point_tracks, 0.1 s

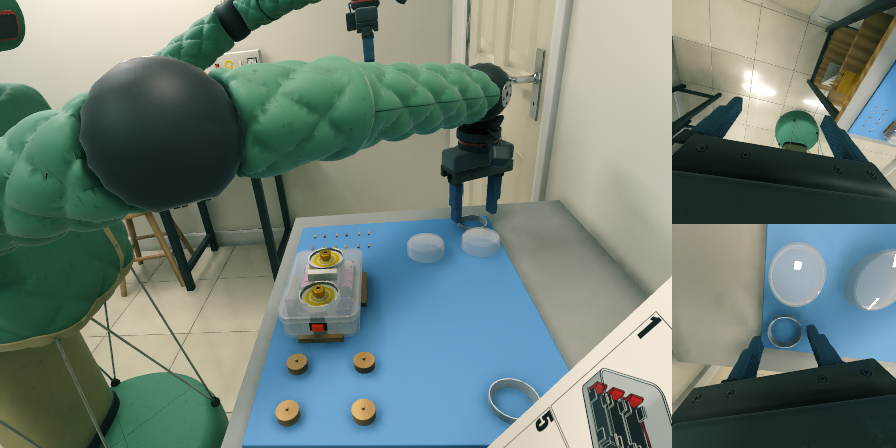R 250 -24 742, 11 87 48, -95 23 -21, 62. L 79 -377 969, 11 87 48, -4 48 -87, 110. Base. Camera 402, -11 -87 -48
0: (476.7, 145.8, 0.685)
1: (492.6, 204.5, 0.751)
2: (453.0, 214.8, 0.734)
10: (364.4, 6.4, 0.912)
11: (369.3, 67.7, 0.912)
12: (367.5, 59.8, 1.026)
base: (0.000, 0.000, 0.000)

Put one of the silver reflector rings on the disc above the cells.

0: (476.4, 153.1, 0.691)
1: (492.3, 210.7, 0.757)
2: (452.9, 221.0, 0.740)
10: (364.7, 6.5, 0.912)
11: (369.5, 67.9, 0.912)
12: (367.7, 59.9, 1.026)
